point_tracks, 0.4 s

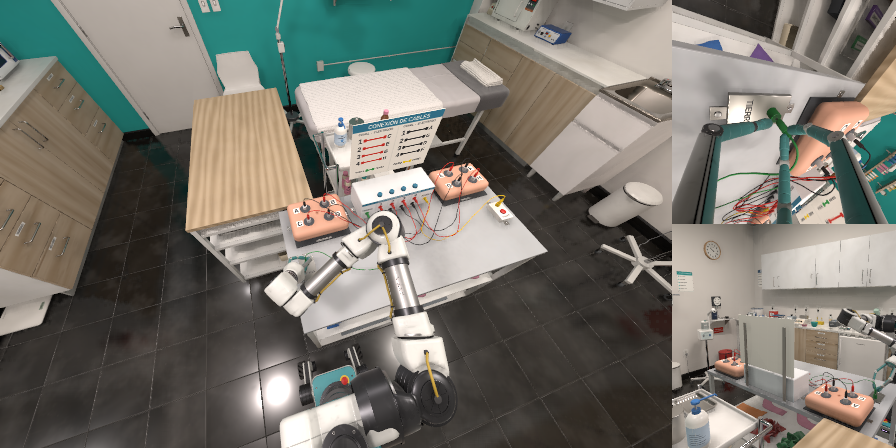R -135 160 982, 13 -14 98, -5 -99 -13, 19, tips 0 -27 200, 7 9 201, -9 6 201. Base. Camera 974, 0 -55 -84
0: (296.1, 268.8, 0.864)
1: (304.6, 263.9, 0.985)
2: (304.0, 255.1, 0.979)
3: (0.000, -0.027, 0.200)
4: (0.007, 0.009, 0.201)
5: (-0.009, 0.006, 0.201)
base: (0.000, 0.000, 0.000)

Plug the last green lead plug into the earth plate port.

0: (296.6, 271.1, 0.873)
1: (304.9, 264.8, 0.993)
2: (304.4, 258.6, 0.989)
4: (0.001, 0.005, 0.200)
5: (-0.003, 0.004, 0.200)
